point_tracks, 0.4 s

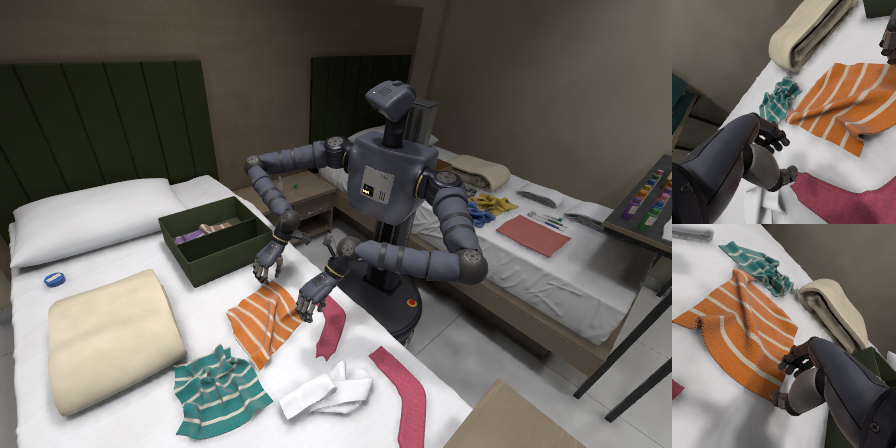R -232 195 1134, -8 83 54, -63 38 -68, 32, tips 15 23 124, 21 70 126, 4 71 125, -12 71 121, -28 73 109. L -69 256 929, -5 89 46, 87 -18 45, 32, tips 15 -23 124, 21 -70 125, 4 -70 125, -12 -71 122, -27 -72 109. Base. Camera 1437, 7 -83 -56
0: (269.6, 250.9, 1.068)
1: (276.0, 273.6, 1.151)
2: (264.9, 280.8, 1.116)
3: (0.015, 0.023, 0.124)
4: (0.021, 0.070, 0.126)
5: (0.004, 0.071, 0.125)
6: (-0.012, 0.071, 0.121)
7: (-0.028, 0.073, 0.109)
10: (312.2, 276.9, 0.873)
11: (319.4, 307.1, 0.940)
12: (303.4, 312.5, 0.917)
13: (0.015, -0.023, 0.124)
14: (0.021, -0.070, 0.125)
15: (0.004, -0.070, 0.125)
16: (-0.012, -0.071, 0.122)
17: (-0.027, -0.072, 0.109)
base: (0.000, 0.000, 0.000)

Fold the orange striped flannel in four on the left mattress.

0: (270.3, 255.1, 1.079)
1: (276.6, 277.2, 1.162)
2: (265.6, 284.5, 1.126)
4: (0.021, 0.070, 0.125)
10: (312.1, 276.9, 0.873)
11: (319.3, 307.0, 0.940)
12: (303.3, 312.4, 0.917)
17: (-0.028, -0.072, 0.109)
